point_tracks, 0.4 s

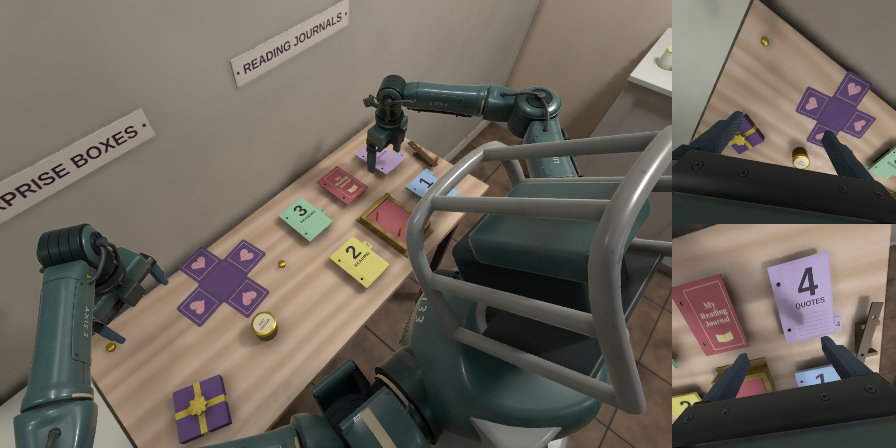R 134 -183 1021, 2 57 82, 69 -60 40, 99. L -358 152 676, 1 56 83, 39 -76 52, 110. Base. Camera 822, -1 -57 -82
0: (387.4, 122.1, 0.922)
1: (369.2, 168.4, 0.997)
2: (396.8, 145.6, 1.045)
10: (105.1, 277.1, 0.577)
11: (161.7, 276.5, 0.709)
12: (114.3, 339.1, 0.642)
base: (0.000, 0.000, 0.000)

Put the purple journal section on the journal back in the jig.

0: (382.8, 110.2, 0.970)
1: (366.1, 155.2, 1.045)
2: (392.4, 133.6, 1.092)
10: (105.1, 277.1, 0.577)
11: (161.6, 276.5, 0.709)
12: (114.3, 339.1, 0.642)
